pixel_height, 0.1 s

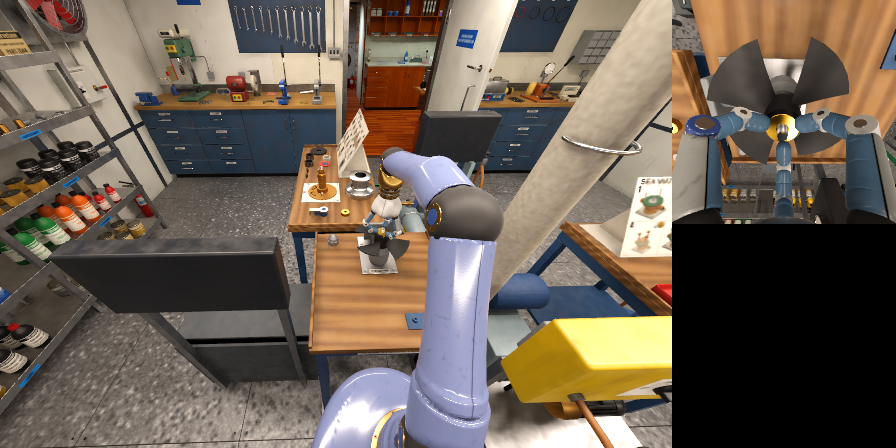R 155 528 567, 1 100 -1, -45 -1 -89, 30, tips 0 -25 133, 20 10 133, -19 11 133. Base. Camera 682, 0 66 75, 100 0 0

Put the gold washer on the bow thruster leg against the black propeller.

R381231154500500500485t500504497i495497497m504497497 B500500500
